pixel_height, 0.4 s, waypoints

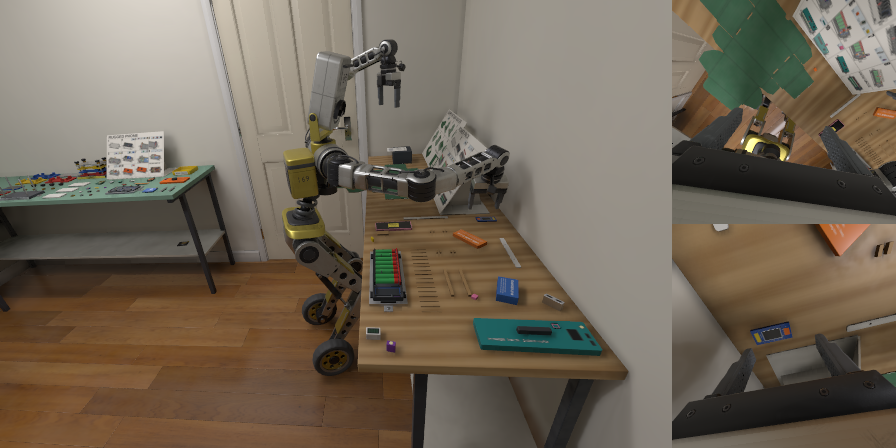R 503 542 1099, 2 97 26, -99 -1 12, 84. L 209 204 1472, 0 100 0, 44 0 -90, 110. Base. Camera 612, -4 46 89, 100 9 0

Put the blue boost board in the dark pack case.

R483207059500500499500 L388102409 B500500500
